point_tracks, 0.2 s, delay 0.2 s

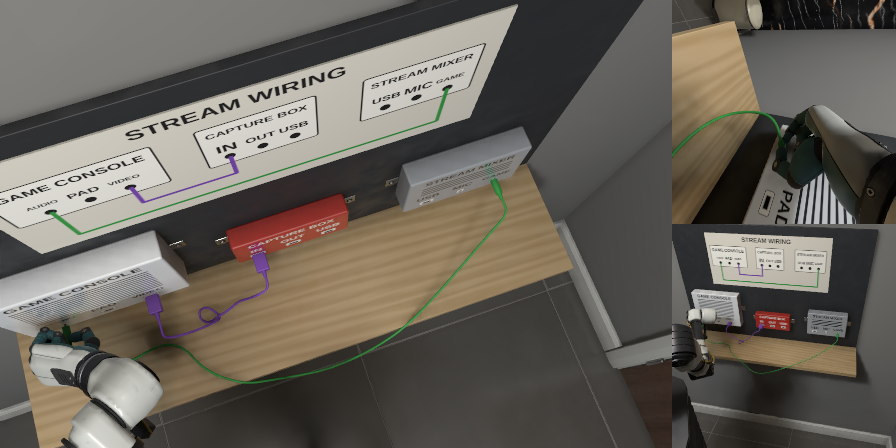R -423 171 1064, -27 -51 82, -94 33 -10, 1, tips 20 35 107, 19 56 108, 7 46 63, -10 43 55, -22 42 50. Base. Camera 2037, 0 -29 -96
0: (60.1, 386.2, 0.966)
1: (71.7, 329.7, 1.065)
2: (58.3, 334.4, 1.063)
3: (0.020, 0.035, 0.107)
4: (0.019, 0.056, 0.108)
5: (0.007, 0.046, 0.063)
6: (-0.010, 0.043, 0.055)
7: (-0.022, 0.042, 0.050)
base: (0.000, 0.000, 0.000)

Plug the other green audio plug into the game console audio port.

0: (59.6, 380.1, 0.966)
1: (70.8, 323.9, 1.065)
2: (58.3, 328.2, 1.063)
3: (0.021, 0.056, 0.093)
4: (0.023, 0.037, 0.094)
7: (-0.022, 0.042, 0.051)
